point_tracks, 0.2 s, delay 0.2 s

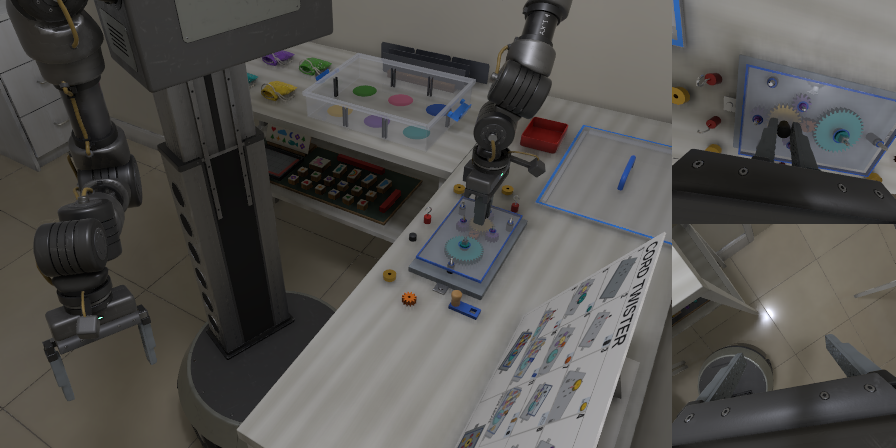R -333 219 841, 8 90 42, -81 30 -50, 110. L 296 -19 1153, 4 76 64, -55 56 -62, 18. Base. Camera 789, -4 -77 -64
0: (88.6, 302.6, 0.790)
1: (152.3, 352.7, 0.874)
2: (63.6, 391.1, 0.808)
10: (488.8, 164.7, 1.076)
11: (477.3, 219.0, 1.141)
12: (484.8, 208.7, 1.165)
base: (0.000, 0.000, 0.000)

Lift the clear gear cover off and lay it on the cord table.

0: (88.5, 302.4, 0.790)
1: (152.3, 352.5, 0.874)
2: (63.6, 390.9, 0.808)
10: (489.1, 162.7, 1.073)
11: (479.4, 214.9, 1.144)
12: (483.4, 209.5, 1.156)
